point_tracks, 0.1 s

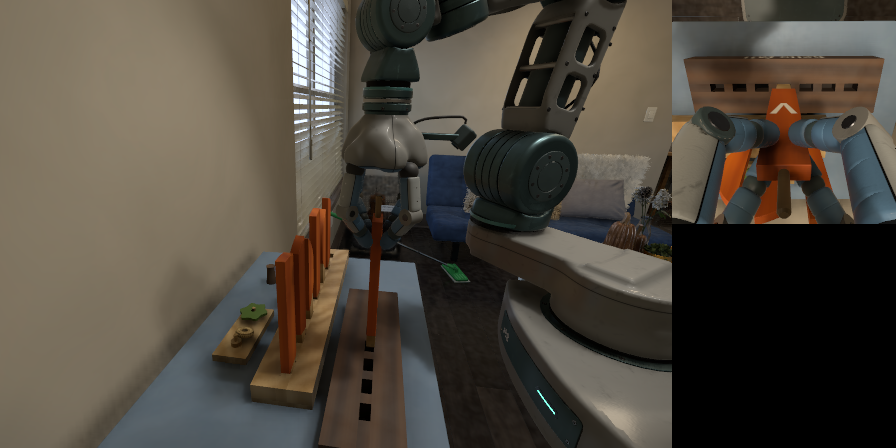R 57 13 453, -3 94 34, -80 18 -57, 18, tips 0 -18 155, 19 0 156, 0 19 156, -19 0 156. Base. Camera 405, 1 -94 -34
0: (382.6, 144.8, 0.412)
1: (385.7, 230.0, 0.464)
2: (365.8, 235.4, 0.442)
3: (0.000, -0.018, 0.155)
4: (0.019, 0.000, 0.156)
5: (0.000, 0.019, 0.156)
6: (-0.019, 0.000, 0.156)
base: (0.000, 0.000, 0.000)

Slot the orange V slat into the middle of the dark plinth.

0: (383.6, 148.3, 0.412)
1: (382.2, 234.0, 0.460)
2: (370.1, 237.4, 0.447)
3: (0.000, 0.002, 0.144)
4: (-0.013, -0.001, 0.135)
5: (0.000, -0.014, 0.133)
6: (0.014, -0.001, 0.133)
